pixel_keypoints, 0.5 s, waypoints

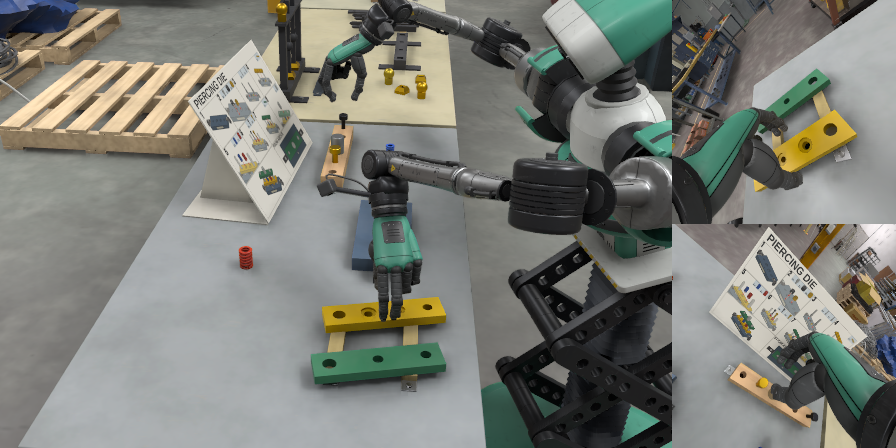R 17 -286 1607, -1 86 51, -100 -3 4, 32, tips 15 23 124, 24 70 125, 6 70 125, -10 40 66, -22 39 60. L 80 124 1217, -1 86 51, -13 -50 85, 70, tips 15 -4 125, 24 -89 125, 6 -89 125, -10 -40 66, -21 -39 60. Base. Camera 782, 0 -86 -51

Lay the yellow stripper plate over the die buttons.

R507226500519307500493306500t500499500i500501500m500500500r500500500l500500500 L550538511543607506552649515t500495500i500509500m500509500r500500500l500501499 B500500500
